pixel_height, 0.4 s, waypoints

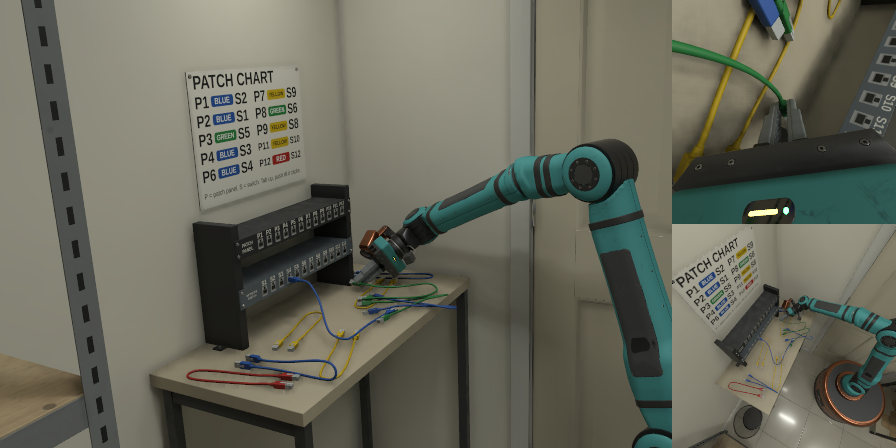R 31 572 1743, -79 59 -19, -47 -77 -44, 10. Camera 599, -1 23 97, 100 6 0

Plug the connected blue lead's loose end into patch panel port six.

R359280028500499500513
